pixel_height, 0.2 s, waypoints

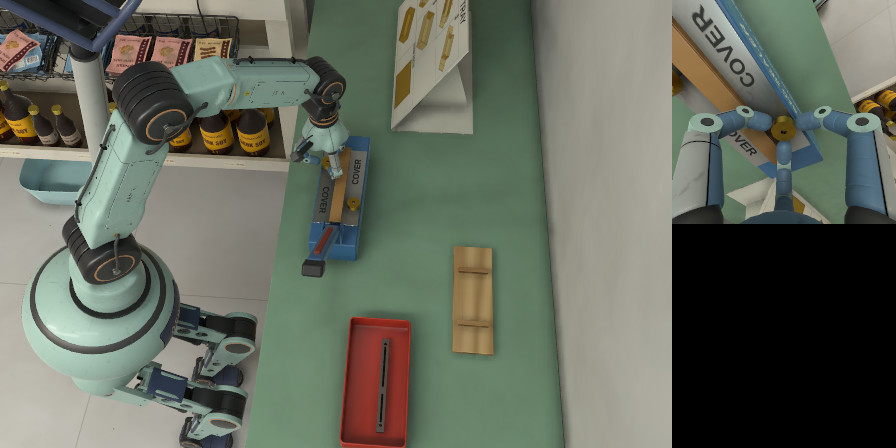R -64 1257 956, 1 100 -1, -37 1 93, 31, tips 0 -23 133, 20 11 133, -21 12 133. Base. Camera 1334, -3 84 54, 100 4 0

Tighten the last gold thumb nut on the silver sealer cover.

R327163077500443501501t500500500i501499499m500500500 B500500500
